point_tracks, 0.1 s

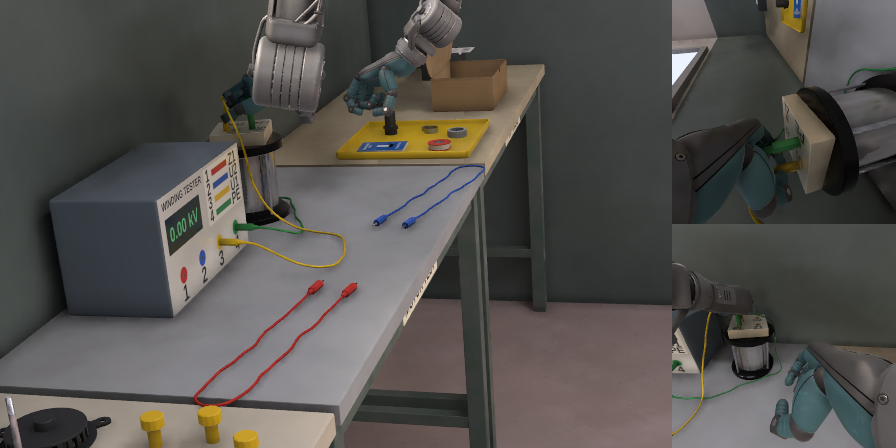R 60 -202 2140, -18 98 -10, -83 -10 55, 12, tips 17 28 106, 17 66 108, 7 43 74, -10 40 66. L -214 -193 2084, -83 51 21, -3 33 -94, 0, tips 15 -36 105, 18 -57 109, 7 -44 64, -10 -42 57. Base. Camera 1422, -9 -95 -31
0: (377.6, 56.9, 2.152)
1: (373.5, 117.8, 2.131)
2: (359.4, 117.1, 2.148)
3: (0.017, 0.028, 0.106)
4: (0.017, 0.066, 0.108)
5: (0.007, 0.043, 0.074)
6: (-0.010, 0.040, 0.066)
10: (272.9, 84.7, 2.059)
11: (219.2, 120.6, 2.075)
12: (220.5, 118.0, 2.094)
13: (0.015, -0.036, 0.105)
14: (0.018, -0.057, 0.109)
15: (0.007, -0.044, 0.064)
16: (-0.010, -0.042, 0.057)
base: (0.000, 0.000, 0.000)

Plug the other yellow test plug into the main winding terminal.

0: (378.3, 57.0, 2.151)
1: (374.2, 117.9, 2.130)
2: (360.2, 117.2, 2.148)
3: (0.017, 0.027, 0.106)
5: (0.007, 0.044, 0.073)
10: (275.8, 92.0, 2.058)
11: (222.2, 128.3, 2.073)
12: (223.6, 125.7, 2.092)
13: (0.021, -0.060, 0.088)
14: (0.024, -0.031, 0.087)
15: (0.007, -0.045, 0.063)
16: (-0.010, -0.043, 0.056)
